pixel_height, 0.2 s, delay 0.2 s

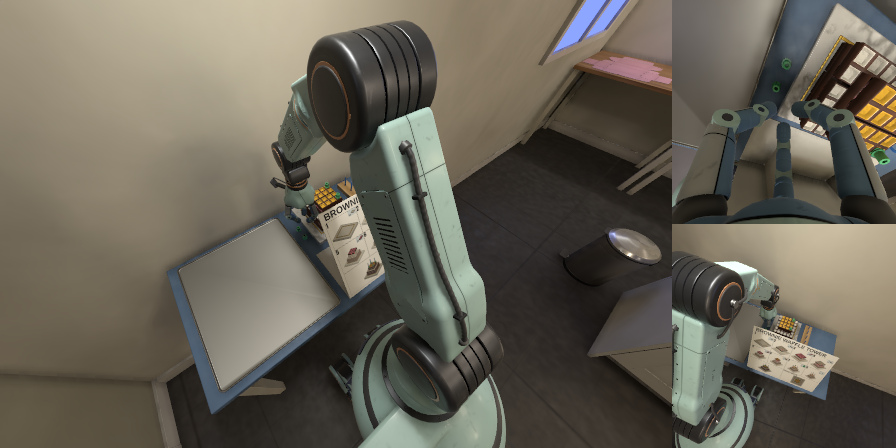R -108 586 467, 1 100 0, 84 -1 54, 21, tips 0 -18 147, 16 9 146, -16 9 147. Base. Camera 700, 0 80 60, 100 0 0

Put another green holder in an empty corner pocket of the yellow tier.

R303229053500526501500i500500501m500500500 B500500500
